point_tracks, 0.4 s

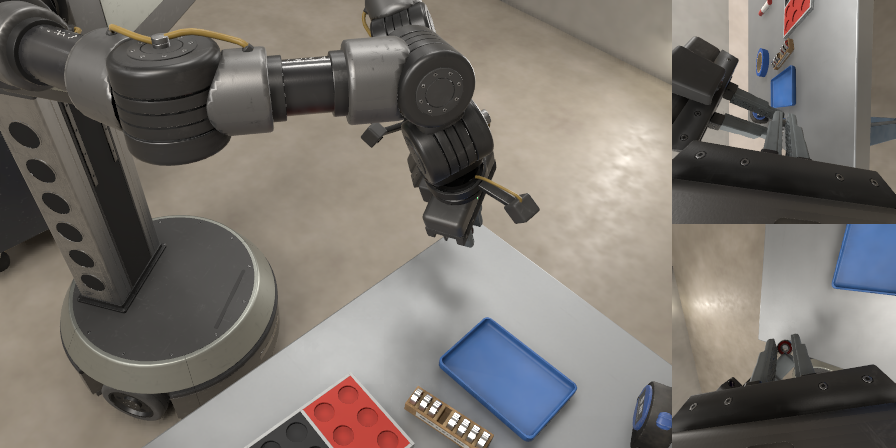R 174 6 820, 29 45 84, -42 85 -31, 21. L 154 -3 835, 20 94 -28, -9 30 95, 6. Camera 1554, 0 -67 -74
0: (456.7, 180.8, 0.719)
1: (474.0, 214.3, 0.826)
2: (462.9, 241.2, 0.813)
10: (429.4, 138.9, 0.869)
11: (448.5, 223.5, 0.847)
12: (453.9, 217.4, 0.822)

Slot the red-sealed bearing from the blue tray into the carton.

0: (456.9, 180.4, 0.718)
1: (476.3, 209.0, 0.828)
2: (460.9, 246.2, 0.810)
10: (429.3, 138.9, 0.869)
11: (449.1, 222.8, 0.845)
12: (453.2, 218.2, 0.826)
